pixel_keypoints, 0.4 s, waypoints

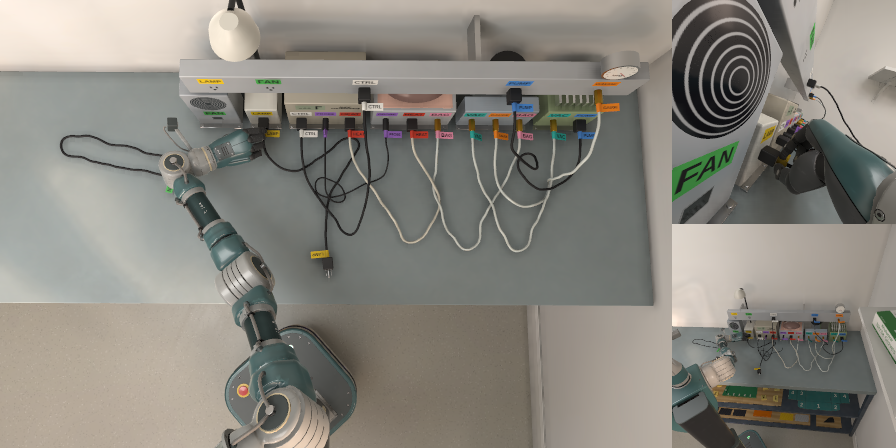R -192 -224 1277, 50 -34 79, 79 -20 -58, 0, tips 16 39 123, 15 62 125, 6 44 71, -10 41 63, -22 39 57. Base. Camera 2125, 0 -13 -99

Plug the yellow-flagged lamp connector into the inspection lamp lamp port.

R394379498420365500428359497t500499500i501494499m500500500r500500500l500500500 B501499500
